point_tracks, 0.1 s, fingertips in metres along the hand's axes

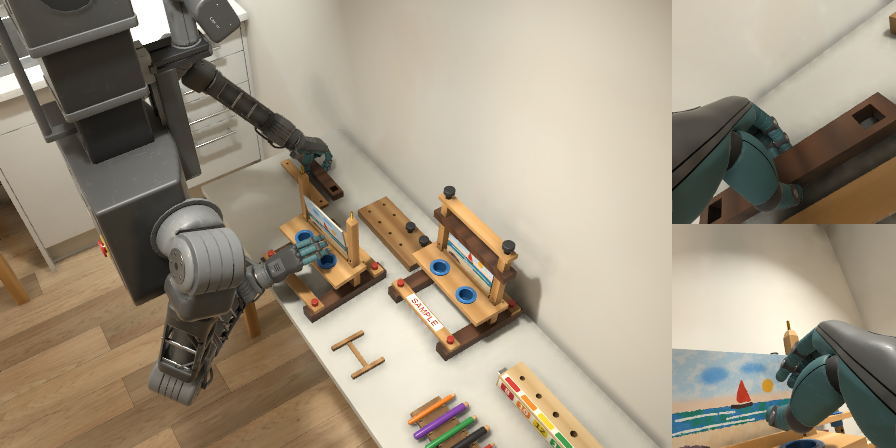R -45 47 1595, 80 -34 50, 42 -28 -86, 30, tips 15 24 125, 21 69 125, 4 70 125, -13 70 122. L -57 -165 1988, 3 68 73, -85 40 -34, 32, tips 15 -22 124, 24 -69 126, 6 -70 125, -10 -40 65. Base. Camera 1366, -3 -68 -73
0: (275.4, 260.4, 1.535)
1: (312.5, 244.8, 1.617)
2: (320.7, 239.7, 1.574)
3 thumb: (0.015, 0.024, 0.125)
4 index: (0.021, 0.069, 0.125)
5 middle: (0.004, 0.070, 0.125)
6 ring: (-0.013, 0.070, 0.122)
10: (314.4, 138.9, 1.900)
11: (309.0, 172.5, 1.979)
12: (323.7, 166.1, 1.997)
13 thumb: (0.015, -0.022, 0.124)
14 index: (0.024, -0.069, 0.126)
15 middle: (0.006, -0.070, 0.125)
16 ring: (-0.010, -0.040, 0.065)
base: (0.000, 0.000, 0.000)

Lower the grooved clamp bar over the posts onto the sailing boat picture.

0: (275.5, 260.3, 1.535)
1: (312.6, 244.8, 1.617)
2: (320.7, 239.6, 1.573)
3 thumb: (0.015, 0.024, 0.124)
10: (314.3, 138.7, 1.899)
11: (311.2, 171.3, 1.981)
12: (321.5, 166.8, 1.993)
13 thumb: (0.016, -0.040, 0.120)
14 index: (0.023, -0.060, 0.124)
15 middle: (0.006, -0.064, 0.123)
16 ring: (-0.010, -0.040, 0.063)
